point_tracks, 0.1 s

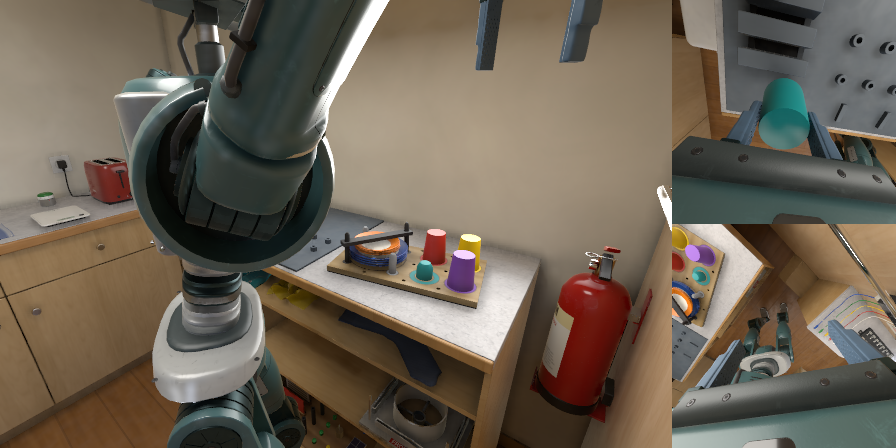R 203 -183 359, 2 93 37, 28 35 -89, 110. L -351 -109 1215, 3 93 38, 76 23 -61, 57. Base. Camera 1341, -2 -93 -37
0: (546.4, -87.3, 0.314)
1: (481.8, 59.4, 0.417)
2: (578.3, 46.4, 0.301)
10: (234.8, 160.7, 1.169)
11: (245.7, 195.1, 1.191)
12: (233.5, 191.5, 1.238)
base: (0.000, 0.000, 0.000)

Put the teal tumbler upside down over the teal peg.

0: (546.6, -87.3, 0.314)
1: (481.9, 59.4, 0.417)
2: (578.4, 46.4, 0.301)
10: (240.8, 155.5, 1.147)
11: (251.3, 190.6, 1.169)
12: (239.3, 187.3, 1.214)
